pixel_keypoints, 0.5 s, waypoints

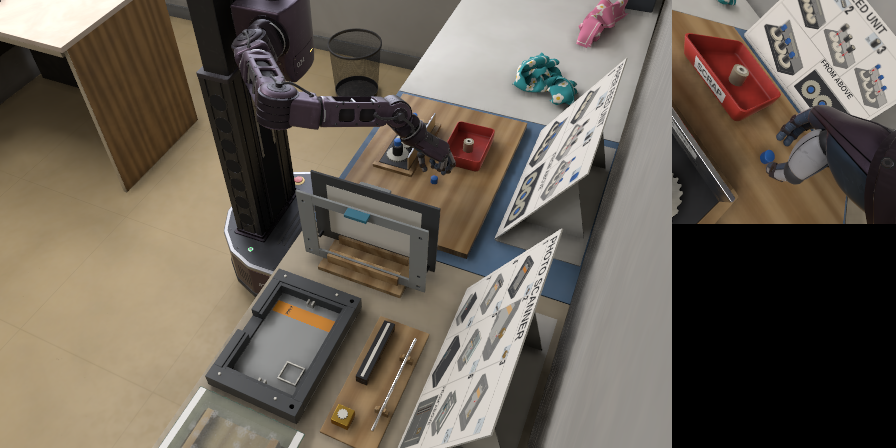R 239 -135 1554, 6 68 73, 99 7 -15, 31, tips 13 17 104, 20 61 105, 6 61 105, -8 34 55, -18 33 50. Base. Camera 1130, -6 -67 -74

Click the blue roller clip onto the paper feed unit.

R599369509588424509605426510t500501500i500499500m500499500r500500500l500500500 B500500500
